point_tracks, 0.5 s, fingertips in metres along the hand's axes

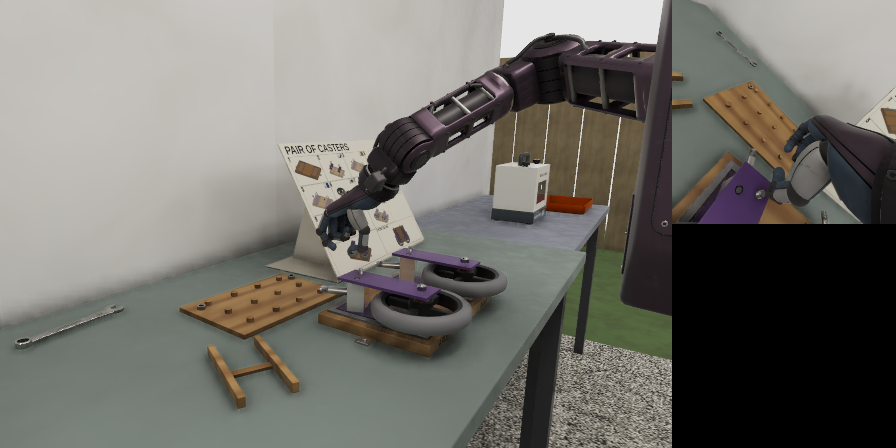R 11 47 754, -2 98 21, -83 -13 53, 13, tips 14 21 90, 14 58 91, 6 36 62, -9 34 55, -18 32 50. Base. Camera 307, 1 -98 -21
0: (343.5, 178.3, 0.729)
1: (350.5, 253.8, 0.745)
2: (333.4, 250.5, 0.763)
3 thumb: (0.014, 0.021, 0.090)
4 index: (0.014, 0.058, 0.091)
5 middle: (0.006, 0.036, 0.062)
6 ring: (-0.009, 0.034, 0.055)
7 little: (-0.018, 0.032, 0.050)
base: (0.000, 0.000, 0.000)

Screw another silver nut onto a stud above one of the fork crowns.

0: (338.2, 179.4, 0.725)
1: (346.2, 255.1, 0.742)
2: (329.0, 251.8, 0.760)
base: (0.022, 0.078, 0.166)
